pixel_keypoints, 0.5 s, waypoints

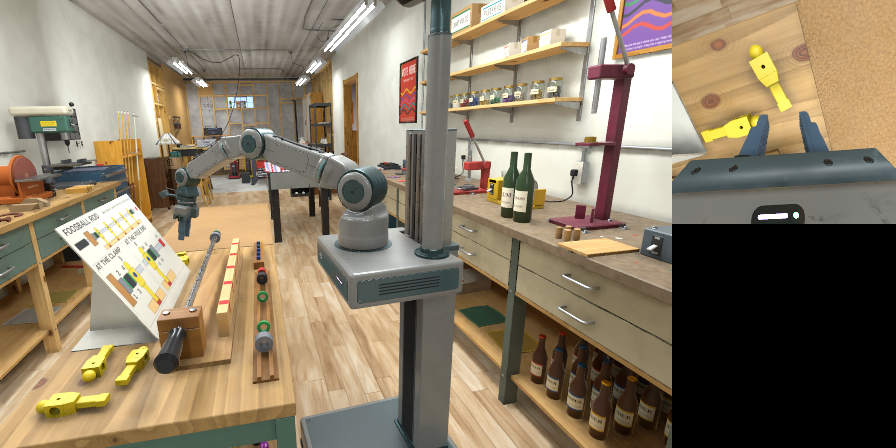R -574 42 1430, -17 95 25, 1 -25 97, 38. Base. Camera 457, -3 -97 -25

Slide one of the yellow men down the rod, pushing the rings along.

R345479508341529500340523498 B500500500
